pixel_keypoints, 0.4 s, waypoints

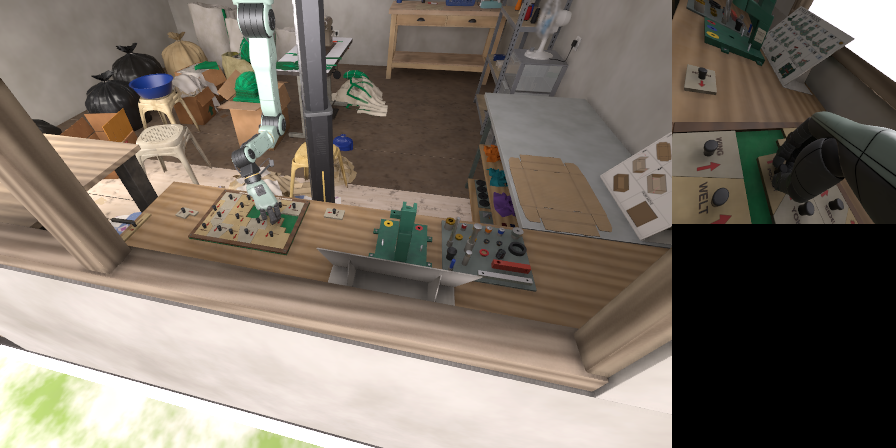R -256 -25 1247, 5 71 71, 52 58 -62, 5, tips 19 42 148, 31 68 150, 8 65 149, -13 50 69. Base. Camera 886, -2 -71 -70

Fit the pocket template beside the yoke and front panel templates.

R431456500435486503439494497t500495500i500505500m500505500r500500500 B500500500
